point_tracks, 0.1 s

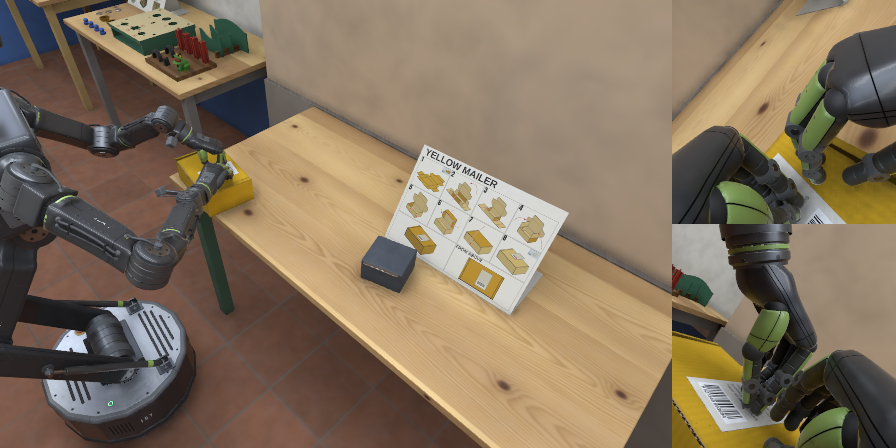R -373 -136 1458, 7 11 99, 23 -97 9, 14, tips 15 34 124, 21 62 125, 4 63 126, -12 63 122, -28 65 109. L -386 -168 1500, 9 78 62, -98 18 -10, 0, tips 15 -44 123, 22 -51 126, 5 -47 123, -13 -51 121, -27 -53 109. Base. Camera 1808, 0 -72 -69
0: (202.9, 171.2, 1.339)
1: (215.1, 184.9, 1.457)
2: (217.8, 174.6, 1.460)
3: (0.015, 0.034, 0.124)
4: (0.021, 0.062, 0.125)
5: (0.004, 0.063, 0.126)
6: (-0.012, 0.063, 0.122)
7: (-0.028, 0.065, 0.109)
10: (206.1, 137.8, 1.426)
11: (212.6, 171.5, 1.499)
12: (218.8, 170.4, 1.501)
13: (0.015, -0.044, 0.123)
14: (0.022, -0.051, 0.126)
15: (0.005, -0.047, 0.123)
16: (-0.013, -0.051, 0.121)
17: (-0.027, -0.053, 0.109)
base: (0.000, 0.000, 0.000)

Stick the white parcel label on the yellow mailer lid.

0: (203.4, 173.6, 1.345)
1: (214.4, 191.3, 1.461)
2: (219.2, 173.4, 1.467)
3: (0.010, 0.008, 0.126)
4: (0.021, 0.063, 0.125)
10: (214.2, 135.0, 1.439)
11: (220.3, 168.6, 1.512)
12: (226.5, 167.5, 1.514)
13: (0.017, -0.057, 0.118)
14: (0.021, -0.041, 0.122)
15: (0.005, -0.046, 0.123)
16: (-0.013, -0.052, 0.121)
